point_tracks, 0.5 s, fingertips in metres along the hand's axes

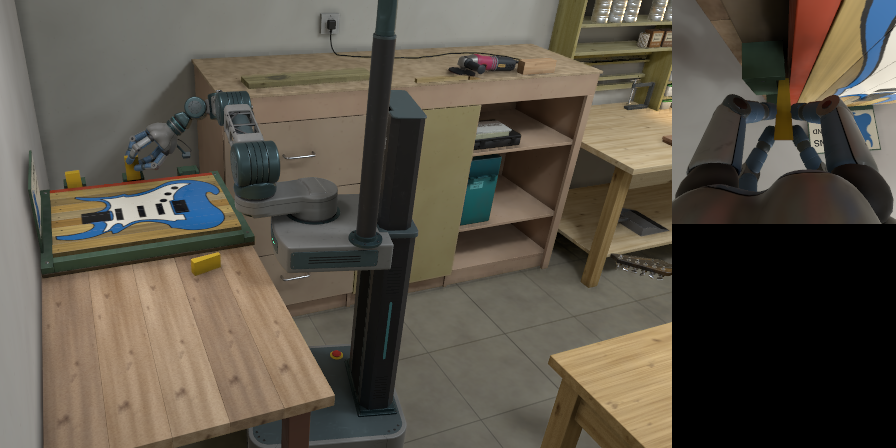R -643 -198 1980, -76 65 -1, -11 -15 -98, 27, tips 0 -23 156, 21 0 156, 0 24 157, -25 0 157. Base. Camera 1770, 6 -87 -49
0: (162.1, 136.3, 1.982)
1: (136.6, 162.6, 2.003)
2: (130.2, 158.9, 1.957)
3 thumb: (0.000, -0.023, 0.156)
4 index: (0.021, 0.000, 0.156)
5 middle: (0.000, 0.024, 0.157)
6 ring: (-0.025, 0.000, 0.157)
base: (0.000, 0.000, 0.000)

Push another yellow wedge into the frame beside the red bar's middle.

0: (162.4, 144.3, 1.994)
1: (136.5, 170.2, 2.009)
2: (132.0, 167.8, 1.977)
3 thumb: (0.000, -0.010, 0.150)
4 index: (0.000, 0.001, 0.144)
5 middle: (-0.002, 0.000, 0.144)
6 ring: (-0.002, 0.001, 0.144)
